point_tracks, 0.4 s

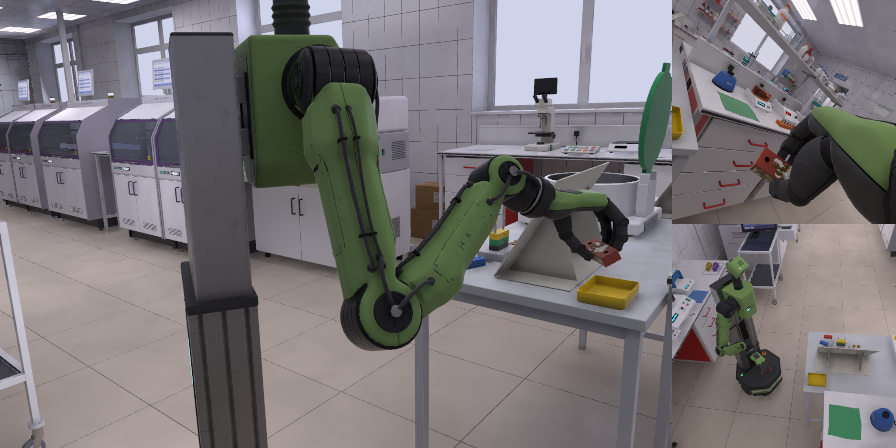R 432 37 894, 51 83 24, 85 -52 -1, 23, tips 15 27 124, 21 65 125, 3 65 125, -13 63 122. Base. Camera 456, -4 -98 -22
0: (567.3, 184.3, 0.865)
1: (585.4, 252.4, 0.894)
2: (607.7, 238.9, 0.894)
3: (0.015, 0.027, 0.124)
4: (0.021, 0.065, 0.125)
5: (0.003, 0.065, 0.125)
6: (-0.013, 0.063, 0.122)
base: (0.000, 0.000, 0.000)

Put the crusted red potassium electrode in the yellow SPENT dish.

0: (567.3, 184.4, 0.863)
1: (589.4, 250.3, 0.892)
2: (604.2, 241.3, 0.892)
3: (0.015, 0.044, 0.119)
4: (0.021, 0.055, 0.122)
5: (0.004, 0.061, 0.123)
6: (-0.012, 0.061, 0.121)
base: (-0.008, -0.001, 0.129)
